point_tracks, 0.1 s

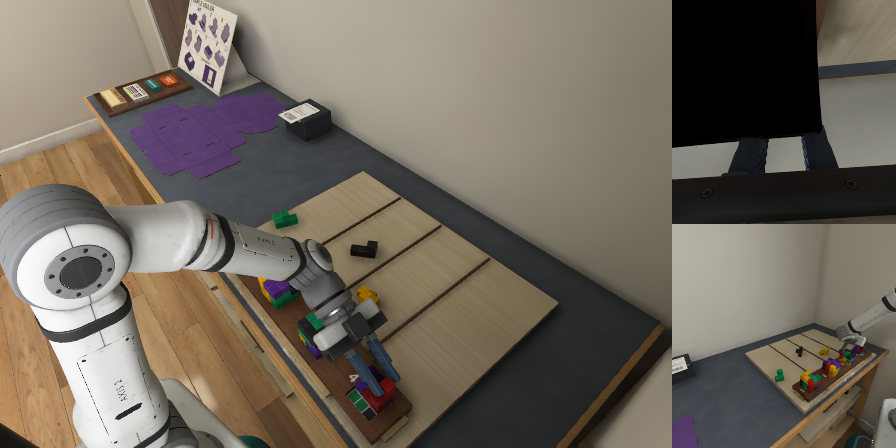R 77 250 659, 56 81 -17, 79 -46 41, 25. Camera 725, -6 -72 -69
0: (340.9, 316.1, 0.680)
1: (372.7, 388.8, 0.650)
2: (393.6, 371.6, 0.668)

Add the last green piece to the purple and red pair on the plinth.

0: (338.6, 312.2, 0.682)
1: (370.2, 384.5, 0.652)
2: (391.1, 367.4, 0.670)
